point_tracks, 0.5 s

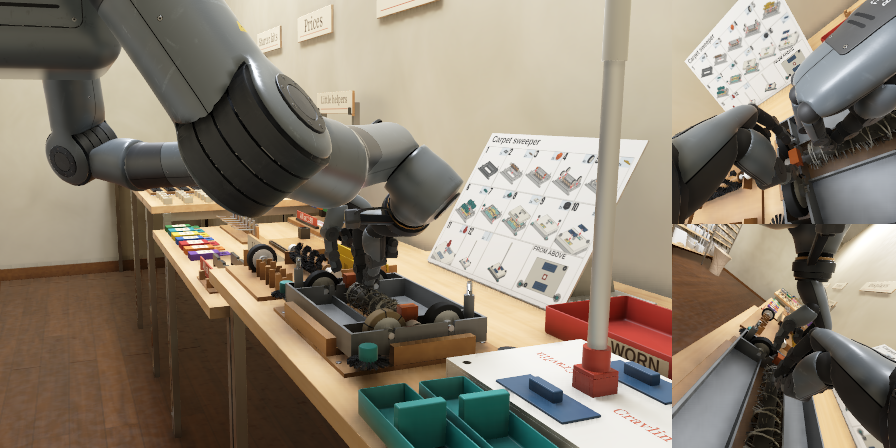R 45 75 996, -9 88 47, -27 -48 83, 0, tips 17 41 123, 24 52 124, 6 50 124, -13 41 61. L 22 57 1062, 0 99 16, -85 8 -52, 19, tips 17 -22 124, 26 -71 125, 6 -44 75, -13 -40 67. Base. Camera 1130, 0 -99 -16
0: (376.4, 201.1, 0.939)
1: (368.5, 278.6, 0.988)
2: (364.2, 271.1, 1.004)
3: (0.017, 0.041, 0.123)
4: (0.024, 0.052, 0.124)
5: (0.006, 0.050, 0.124)
6: (-0.013, 0.041, 0.061)
10: (349.7, 182.3, 1.044)
11: (338.8, 261.0, 1.052)
12: (359.8, 258.3, 1.072)
13: (0.017, -0.022, 0.124)
14: (0.026, -0.071, 0.125)
15: (0.006, -0.044, 0.075)
16: (-0.013, -0.040, 0.067)
base: (0.000, 0.000, 0.000)

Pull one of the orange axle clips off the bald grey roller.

0: (376.6, 201.2, 0.939)
1: (368.8, 278.7, 0.988)
2: (364.4, 271.2, 1.004)
3: (0.018, 0.044, 0.122)
4: (0.024, 0.049, 0.123)
5: (0.006, 0.049, 0.124)
6: (-0.013, 0.041, 0.062)
10: (349.7, 193.4, 1.047)
11: (342.0, 271.4, 1.058)
12: (356.9, 269.4, 1.072)
13: (0.017, -0.030, 0.124)
14: (0.025, -0.062, 0.125)
15: (0.006, -0.044, 0.074)
